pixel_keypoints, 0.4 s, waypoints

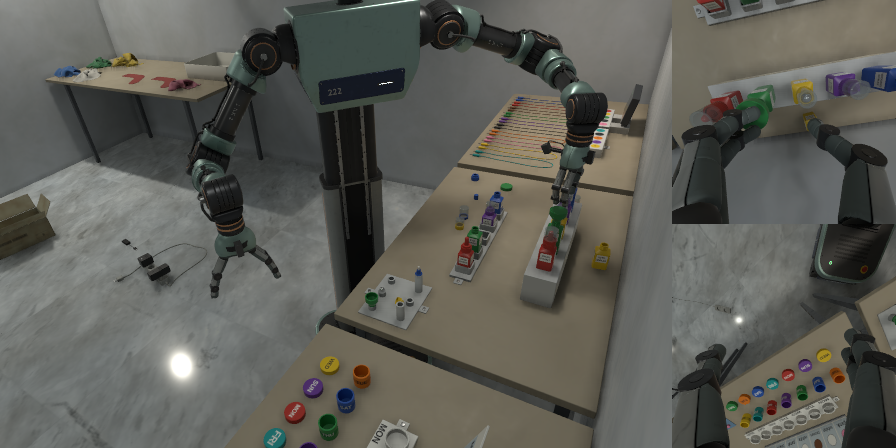R -212 133 1064, 9 83 55, 90 -31 31, 126, tips 0 -75 146, 12 74 147, -12 74 147. L 606 -77 1196, 8 83 55, 70 -44 56, 52, tips 0 35 145, 12 -34 147, -12 -34 146. Base. Camera 897, -9 -83 -55

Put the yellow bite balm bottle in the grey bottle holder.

R398521500i500500500m500500500 L769413510760463515757484503t500500500i500500500m500500500 B500500500
